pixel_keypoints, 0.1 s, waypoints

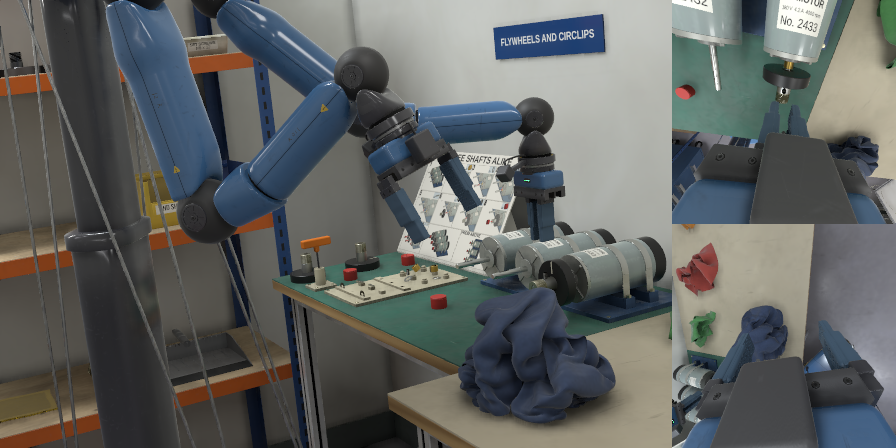R 147 -10 1257, 50 86 -1, -73 42 -53, 94. L 394 19 1772, 11 98 18, 43 11 -90, 16. Camera 562, -11 -98 -18

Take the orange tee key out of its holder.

R562374500634462500578514500 L699421500710515500698512500
